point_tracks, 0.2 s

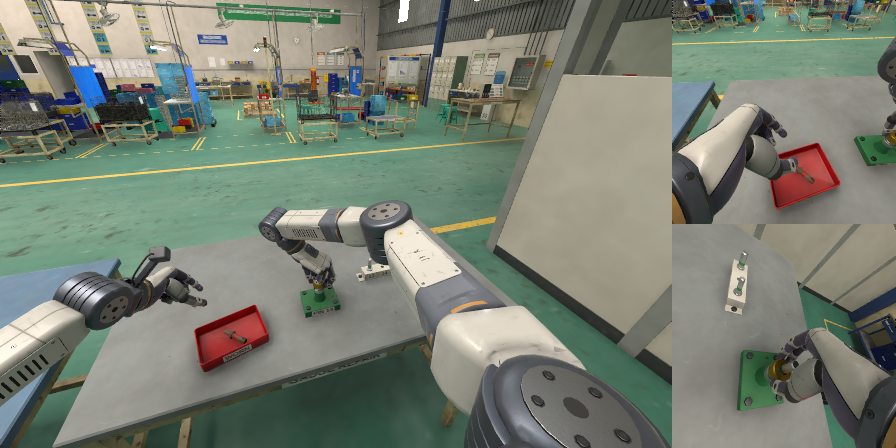R -51 171 781, -1 85 52, 98 10 -15, 29, tips 16 24 124, 23 68 125, 6 68 125, -10 43 56, -22 42 50. L -320 165 610, 48 54 69, 53 45 -72, 22, tips 15 -21 124, 15 -73 126, 6 -43 74, -10 -40 66, -22 -39 60. Base. Camera 645, 0 -86 -52
0: (316.6, 247.7, 0.718)
1: (310.0, 278.8, 0.784)
2: (325.8, 281.0, 0.777)
3: (0.016, 0.024, 0.124)
4: (0.023, 0.068, 0.125)
5: (0.006, 0.068, 0.125)
6: (-0.010, 0.043, 0.056)
7: (-0.022, 0.042, 0.050)
10: (148.4, 272.4, 0.528)
11: (199.8, 299.2, 0.595)
12: (197.0, 287.8, 0.626)
13: (0.015, -0.021, 0.124)
14: (0.015, -0.073, 0.126)
15: (0.006, -0.043, 0.074)
16: (-0.010, -0.040, 0.066)
17: (-0.022, -0.039, 0.060)
base: (0.000, 0.000, 0.000)

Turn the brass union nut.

0: (316.6, 248.3, 0.719)
1: (309.5, 279.9, 0.783)
2: (326.3, 281.0, 0.780)
3: (0.016, 0.022, 0.124)
4: (0.023, 0.070, 0.125)
5: (0.006, 0.070, 0.125)
7: (-0.021, 0.042, 0.050)
10: (148.5, 272.4, 0.528)
11: (199.8, 299.2, 0.596)
12: (197.0, 287.8, 0.626)
15: (0.006, -0.043, 0.075)
